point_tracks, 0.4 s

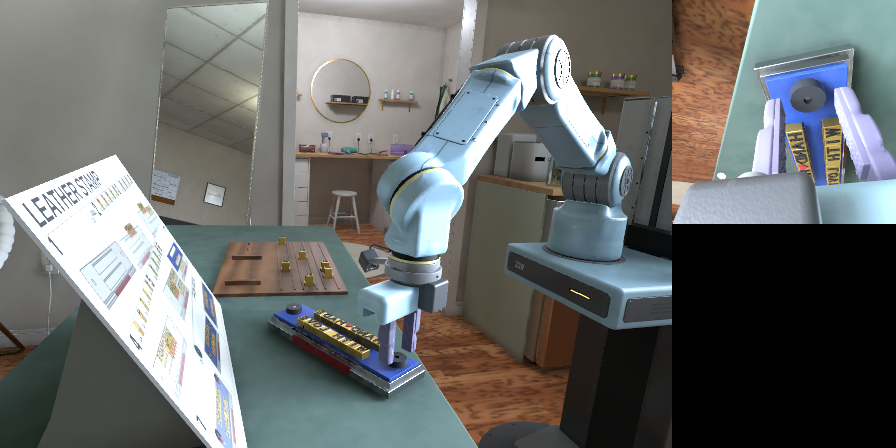R 91 153 545, -4 97 22, -72 12 -68, 35. Base. Camera 312, 4 -98 -21
0: (413.2, 252.3, 0.519)
1: (418.0, 334.7, 0.564)
2: (392.0, 348.1, 0.527)
base: (0.000, 0.000, 0.000)

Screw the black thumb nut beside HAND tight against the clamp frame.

0: (401.4, 254.6, 0.525)
1: (390.7, 332.4, 0.578)
2: (399.6, 353.5, 0.524)
